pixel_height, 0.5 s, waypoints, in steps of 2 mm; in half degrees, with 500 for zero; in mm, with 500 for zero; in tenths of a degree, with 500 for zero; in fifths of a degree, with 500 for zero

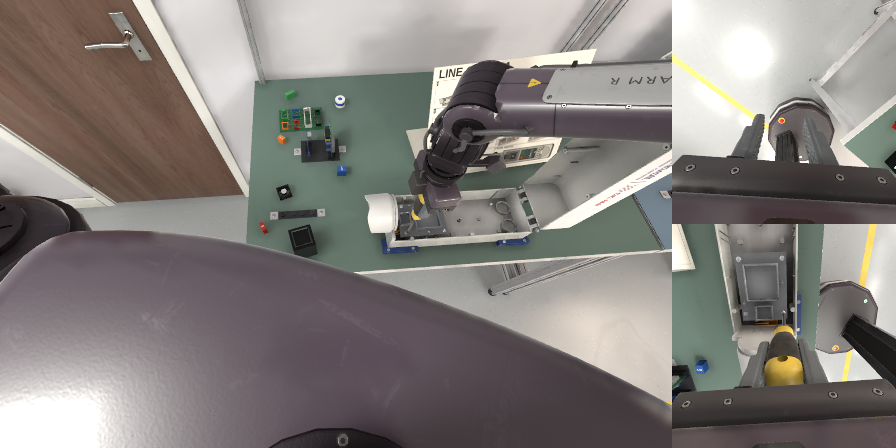R 183 548 287, 0 100 -1, 14 -1 -99, 31. L -485 546 175, 0 100 -1, 76 0 64, 44. Base. Head 20 66. Camera 1600, 0 91 41, 100 0 0

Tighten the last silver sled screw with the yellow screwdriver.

R422205526500373500469 L087254527 B500500500
